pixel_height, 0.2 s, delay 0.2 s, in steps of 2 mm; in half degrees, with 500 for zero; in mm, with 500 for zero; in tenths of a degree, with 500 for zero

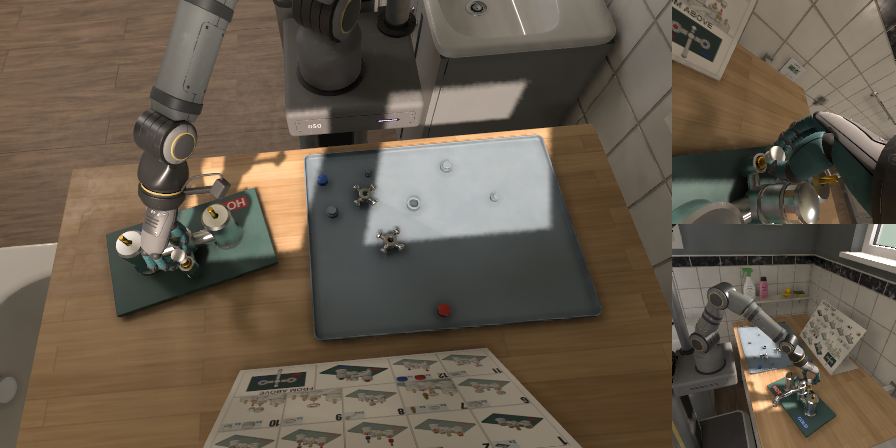R -285 657 248, 0 100 0, -48 0 -88, 16, tips 13 24 104, 19 54 105, 5 53 105. Base. Camera 1600, -3 91 41, 100 3 0

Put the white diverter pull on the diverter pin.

R176253471500500500503t500498500i500502500m500502500 B500500500
